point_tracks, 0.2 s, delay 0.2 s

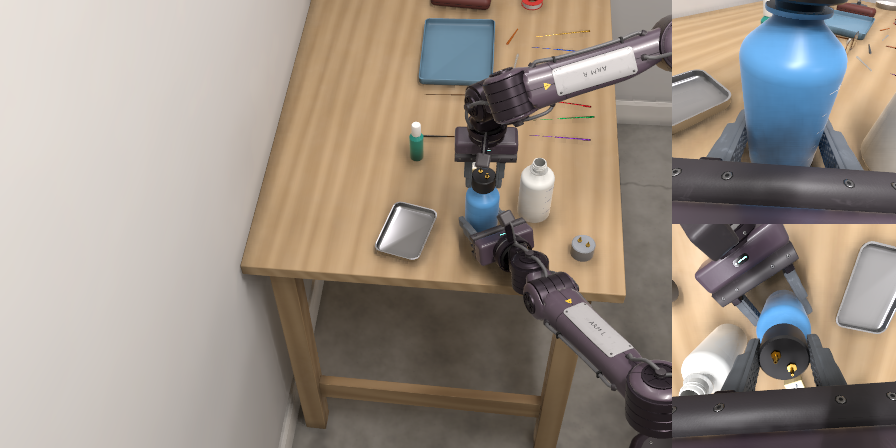R 278 -83 1703, 8 63 77, -99 -2 13, 44. L 287 -13 1796, -30 -49 82, 94 -32 15, 62. Camera 1450, -8 -62 -78
0: (485.5, 134.2, 1.610)
1: (499.8, 179.5, 1.699)
2: (465.4, 178.9, 1.707)
10: (506.8, 247.1, 1.698)
11: (497.9, 210.0, 1.803)
12: (460.5, 223.0, 1.790)

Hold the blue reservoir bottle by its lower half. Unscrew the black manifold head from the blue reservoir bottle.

0: (485.4, 134.3, 1.610)
1: (491.0, 170.1, 1.715)
2: (474.2, 187.5, 1.691)
10: (506.4, 247.6, 1.698)
11: (495.3, 211.2, 1.802)
12: (462.3, 222.7, 1.791)
